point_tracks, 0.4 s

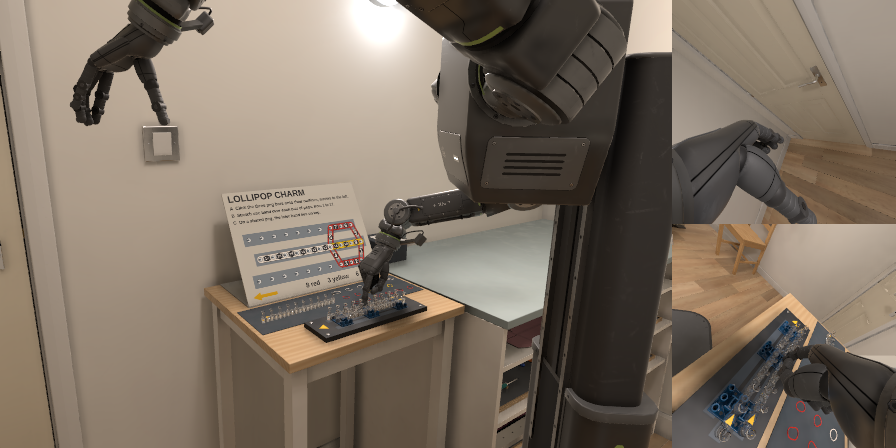R 104 171 1127, 10 95 30, -81 25 -52, 0, tips 27 66 79, 25 92 102, 5 34 54, -8 32 49, -18 32 46. L -281 -144 619, -1 97 23, 100 3 -7, 81, tips 13 10 103, 18 -89 104, 3 -89 105, -11 -90 102, -24 -88 86. Base. Camera 466, 1 -97 -23
0: (373.4, 247.0, 1.091)
1: (380.3, 291.2, 1.132)
2: (374.1, 293.9, 1.122)
3: (0.027, 0.066, 0.079)
4: (0.025, 0.092, 0.102)
5: (0.005, 0.034, 0.054)
6: (-0.008, 0.032, 0.049)
7: (-0.018, 0.032, 0.046)
10: (118.0, 20.9, 0.592)
11: (162.8, 116.8, 0.616)
12: (91.1, 116.0, 0.623)
13: (0.013, 0.010, 0.103)
14: (0.018, -0.089, 0.104)
15: (0.003, -0.089, 0.105)
16: (-0.011, -0.090, 0.102)
17: (-0.024, -0.088, 0.086)
base: (0.000, 0.000, 0.000)

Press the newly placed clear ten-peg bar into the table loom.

0: (373.4, 250.7, 1.094)
1: (380.3, 294.6, 1.135)
2: (374.1, 297.3, 1.125)
4: (0.024, 0.092, 0.102)
7: (-0.018, 0.032, 0.047)
10: (118.2, 20.8, 0.592)
11: (162.9, 116.7, 0.615)
12: (91.1, 115.9, 0.623)
